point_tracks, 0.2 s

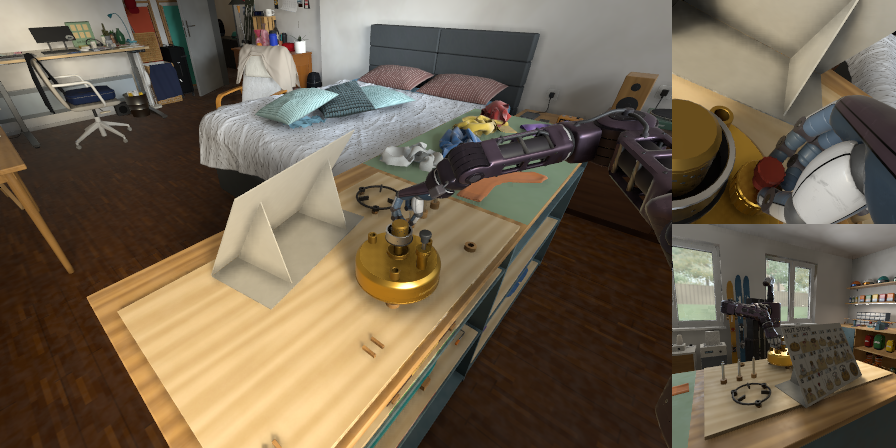R 157 -1 761, -12 87 48, -67 -43 61, 10, tips 14 28 103, 19 57 106, 5 45 100, -8 35 47, -19 35 43. Base. Camera 573, -1 -82 -58
0: (415.3, 173.8, 0.704)
1: (408.2, 225.4, 0.752)
2: (397.9, 219.8, 0.770)
3: (0.014, 0.028, 0.103)
4: (0.019, 0.057, 0.106)
5: (0.005, 0.045, 0.100)
6: (-0.008, 0.035, 0.047)
7: (-0.019, 0.035, 0.043)
base: (0.000, 0.000, 0.000)

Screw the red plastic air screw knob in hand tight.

0: (414.5, 174.0, 0.703)
1: (411.2, 227.6, 0.745)
2: (394.0, 218.4, 0.775)
3: (0.014, 0.016, 0.104)
4: (0.019, 0.063, 0.106)
5: (0.006, 0.058, 0.104)
6: (-0.008, 0.034, 0.050)
7: (-0.018, 0.032, 0.046)
